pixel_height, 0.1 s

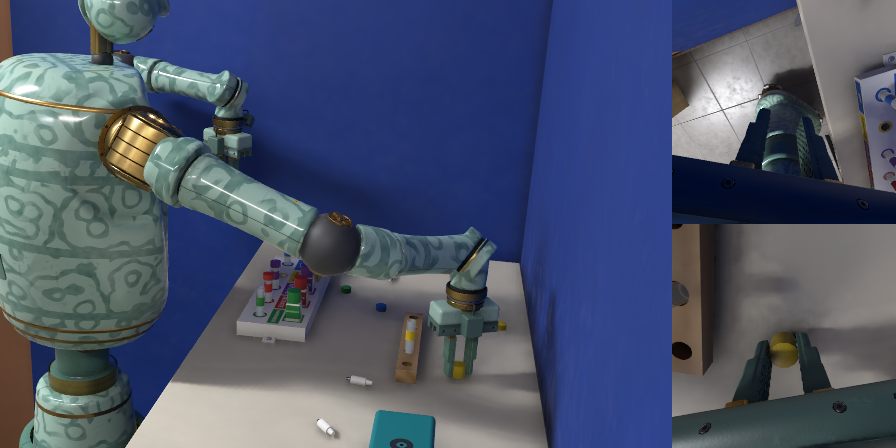R 249 710 1403, 0 100 0, 96 0 29, 25. L -218 555 1944, -1 100 0, 77 1 -64, 28. Base. Camera 731, 2 31 95, 100 -5 0

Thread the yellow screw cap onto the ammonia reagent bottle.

R457347054500498500475 L226183176 B500500500
